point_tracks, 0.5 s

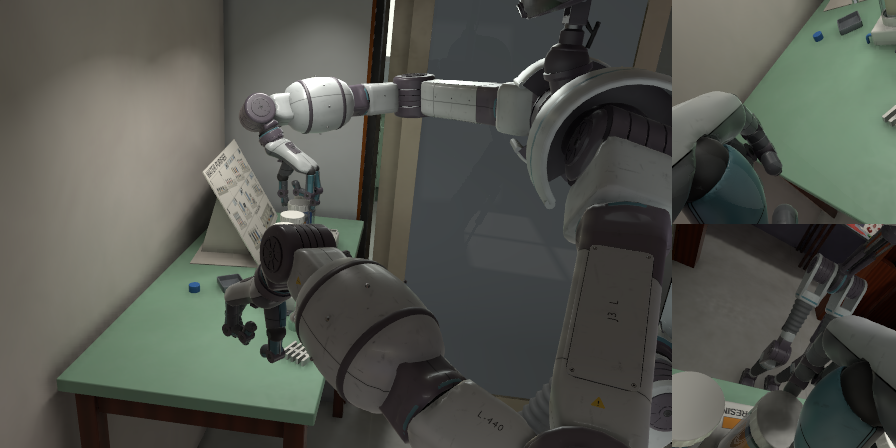R -97 -57 1472, -5 93 36, 89 20 -40, 38, tips 21 18 153, 21 97 155, 9 55 93. L -136 211 939, -6 94 35, 74 27 -62, 18, tips 24 -31 133, 25 -86 136, 9 -54 93. Base. Camera 663, 6 -94 -34
0: (299.2, 156.4, 1.429)
1: (288.4, 199.1, 1.484)
2: (307.7, 203.3, 1.461)
3: (0.021, 0.018, 0.153)
4: (0.021, 0.097, 0.155)
5: (0.009, 0.055, 0.093)
10: (253.8, 285.0, 0.898)
11: (260.8, 354.6, 0.928)
12: (245.9, 345.2, 0.951)
13: (0.024, -0.031, 0.133)
14: (0.025, -0.086, 0.136)
15: (0.009, -0.054, 0.093)
base: (0.000, 0.000, 0.000)

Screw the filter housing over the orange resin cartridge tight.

0: (299.1, 156.2, 1.430)
1: (294.8, 198.9, 1.488)
2: (301.2, 203.2, 1.458)
3: (0.023, 0.040, 0.150)
4: (0.024, 0.074, 0.150)
5: (0.009, 0.054, 0.089)
10: (254.0, 284.8, 0.898)
11: (261.0, 354.4, 0.928)
12: (246.1, 344.9, 0.951)
14: (0.025, -0.085, 0.135)
